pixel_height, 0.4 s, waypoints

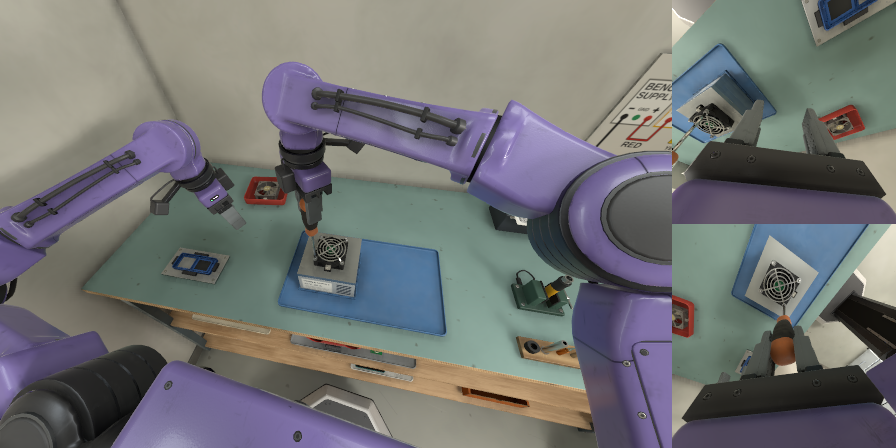R -52 347 326, -1 100 1, 52 1 -86, 29. L -248 429 390, 16 98 13, -63 0 77, 56. Base. Head 16 50. Camera 642, 0 77 64, 100 0 0

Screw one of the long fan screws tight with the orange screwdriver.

R308211293499636499490 L232214212 B500500500
